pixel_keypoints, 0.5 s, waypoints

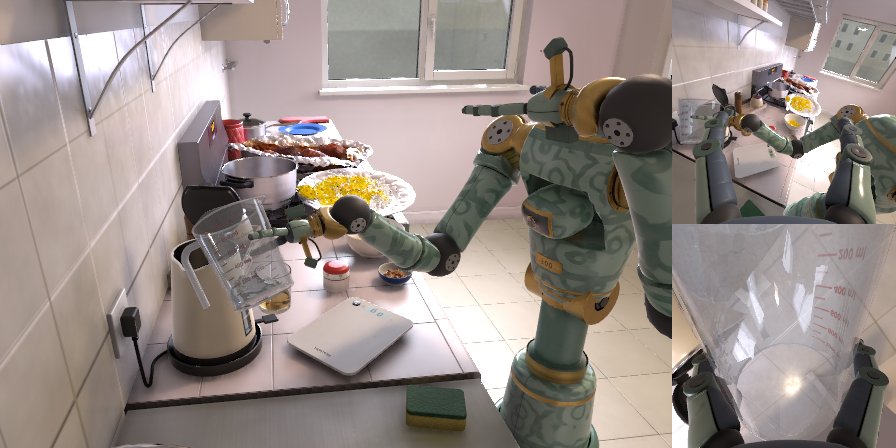R -135 35 817, -93 29 -23, 15 -28 -95, 83, tips 0 -56 92, 0 54 93. L 196 -144 593, -41 -28 87, 89 -32 32, 83, tips 0 50 96, 0 -49 97. Camera 1531, -1 -92 -39

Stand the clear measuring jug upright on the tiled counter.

R521488501452517524452521521t500551502i500431488 L752327501699299500630330500
